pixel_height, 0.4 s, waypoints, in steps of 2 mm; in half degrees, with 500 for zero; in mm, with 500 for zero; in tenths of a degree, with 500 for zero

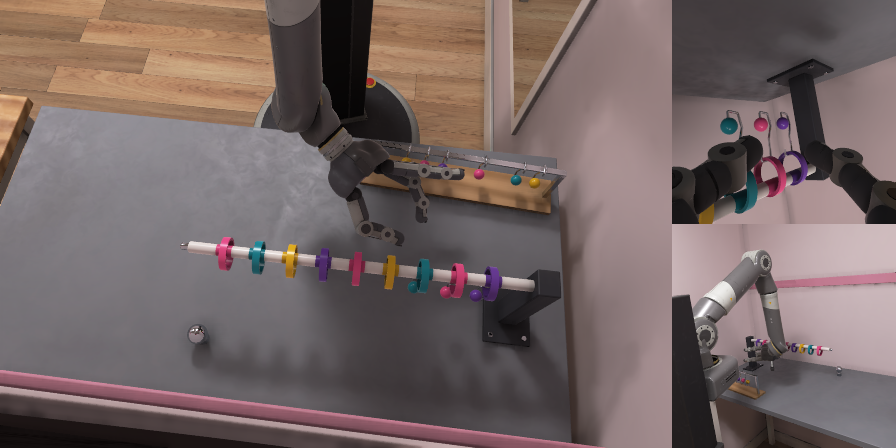R 124 833 343, 67 45 -59, 72 -20 66, 34, tips 0 -30 176, 30 122 159, 0 28 178, -30 122 160. Base. Camera 1784, 0 92 38, 100 0 0

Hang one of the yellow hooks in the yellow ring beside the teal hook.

R408186481520451521501t500499500i500503498m500500500r500504496 B500500500
